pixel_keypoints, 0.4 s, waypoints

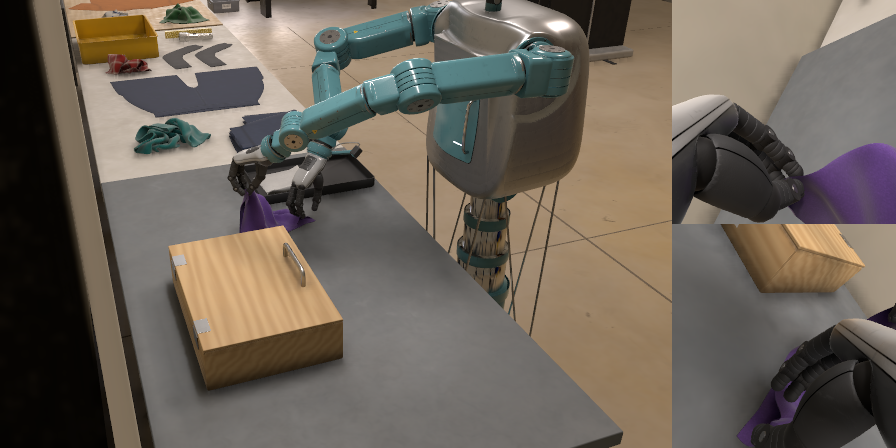R -71 -36 1813, 0 88 48, -67 36 -65, 33, tips 15 23 124, 21 71 125, 4 71 125. L -211 -81 1714, -16 83 54, 92 32 -23, 0, tips 15 -42 122, 21 -55 124, 4 -54 124. Base. Camera 1736, 0 -87 -48

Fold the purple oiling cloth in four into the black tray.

R471415500480475500462485500t500500500i500500500m500500500 L416381500t502488495i499509496m500503499
